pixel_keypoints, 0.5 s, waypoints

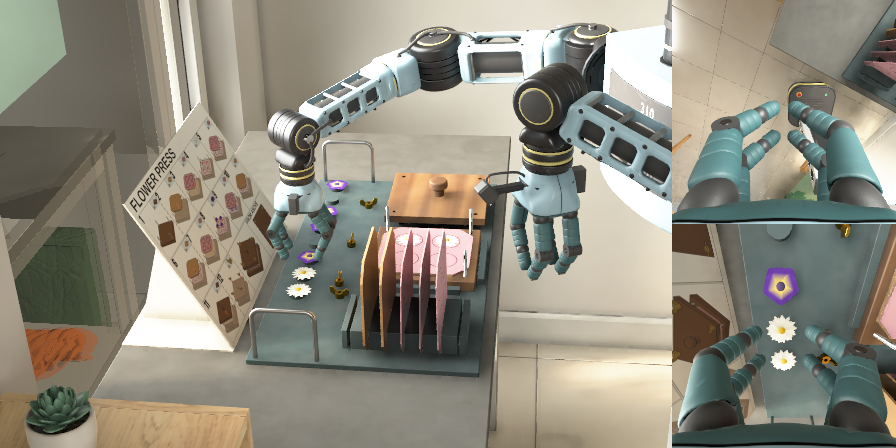R -58 42 1968, 6 88 47, 98 3 -18, 44, tips 18 -30 131, 19 30 131, -19 30 131, -19 -29 131. L 260 47 1401, 5 88 47, -27 -44 86, 8, tips 19 12 131, 19 -12 131, -19 -12 131, -19 12 131. Base. Camera 1028, -5 -88 -47

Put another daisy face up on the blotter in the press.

R462477511450566510482568511t500500500i500500500m500501500r500500500 L707427500700549499708562501t500500500i500500500m500500501r500500500 B500500500
